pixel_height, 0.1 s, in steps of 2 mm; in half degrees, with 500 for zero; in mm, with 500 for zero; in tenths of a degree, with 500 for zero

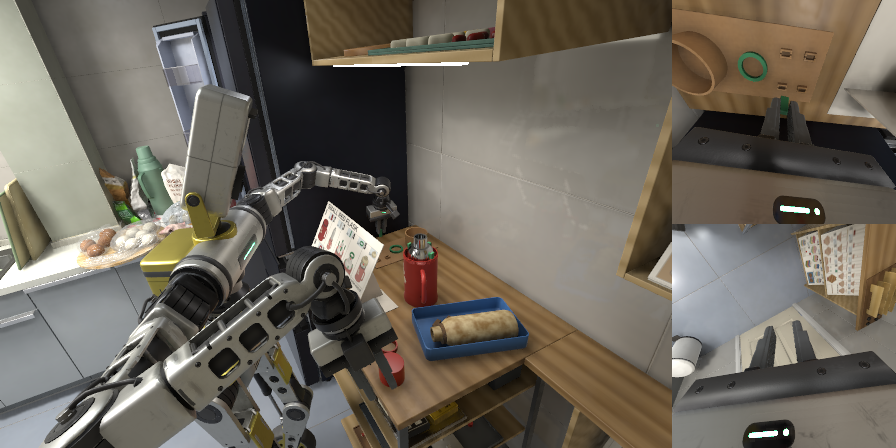R 11 447 341, 33 94 -10, 92 -30 24, 25. L 105 682 1235, -5 98 20, -96 1 -27, 12. Base. Camera 1630, -5 46 89, 99 12 0

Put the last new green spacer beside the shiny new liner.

R378383591 L382225492500515501488 B500500500
